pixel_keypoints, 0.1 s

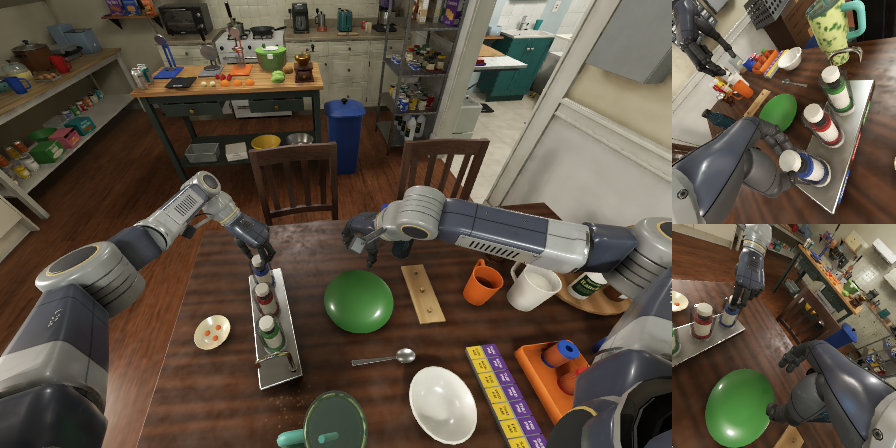R 57 67 619, 0 70 71, -56 -59 58, 56, tips 16 11 125, 24 83 126, 6 82 126, -10 40 66, -22 39 59. L -222 96 740, 0 70 71, -95 -23 22, 29, tips 14 -24 124, 25 -68 126, 6 -68 125, -10 -43 56, -22 -42 51. Base. Camera 777, 0 -70 -71

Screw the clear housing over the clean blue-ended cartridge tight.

R527486500t500500500i500501500m500500500r500500500l500500500 L411507499411550491432549507t500506500i500493500m500493500r500501502l500502503 B500500500
